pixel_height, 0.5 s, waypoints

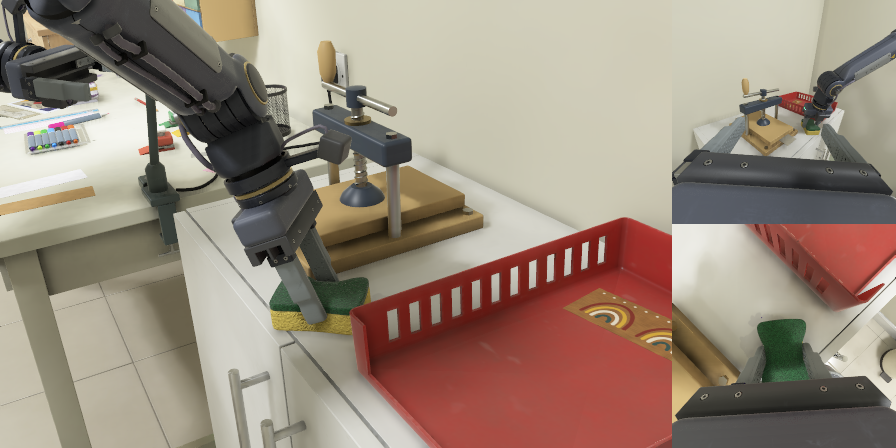R -41 369 622, 35 93 -8, -22 0 -97, 51. L -298 185 878, 92 7 -38, -38 1 -92, 110. Camera 396, -3 42 91, 100 7 0

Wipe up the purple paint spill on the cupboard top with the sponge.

R333290025500500501499 L112078211500500500500
